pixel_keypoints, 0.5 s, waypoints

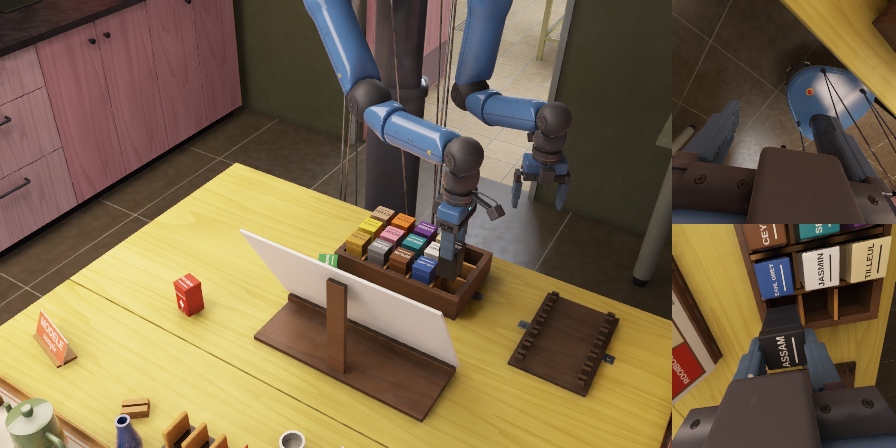R 247 48 1460, 0 80 60, 54 -51 67, 43. L 482 -52 1657, 0 80 60, -100 -4 6, 94. Base. Camera 1074, 0 -80 -60

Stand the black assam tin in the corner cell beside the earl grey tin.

R618503528606578529617558524 L707402500 B500500500
